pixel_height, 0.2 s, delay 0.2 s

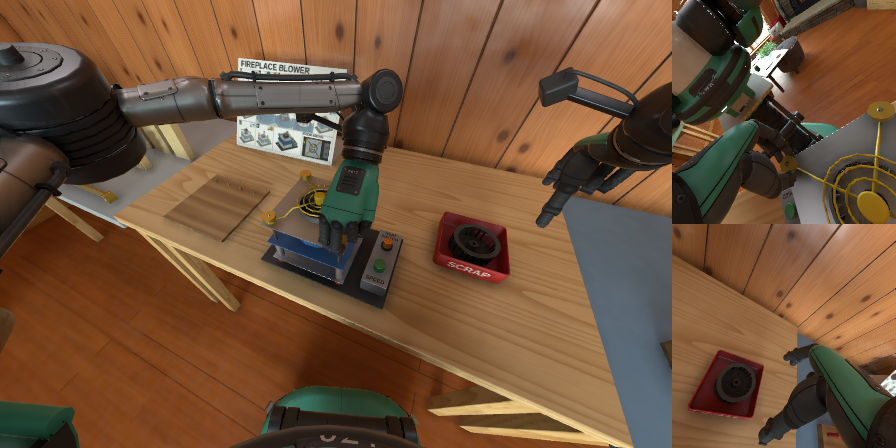R 348 253 271, 0 100 0, 63 0 78, 96, tips 15 -12 123, 23 106 124, 6 106 126, -10 40 66, -22 39 60. L 3 313 240, 1 100 0, 36 0 93, 18, tips 14 -29 124, 24 -63 125, 6 -61 125, -10 -43 56, -22 -42 51. Base. Head 4 41. Camera 480, -1 75 66, 100 1 0

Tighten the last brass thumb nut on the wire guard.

R549198228t500500500i500500500m500501500r500500500l500500500 L338237167501490500504t500502500i500497500m500498500r500500500l501500500 B500500500
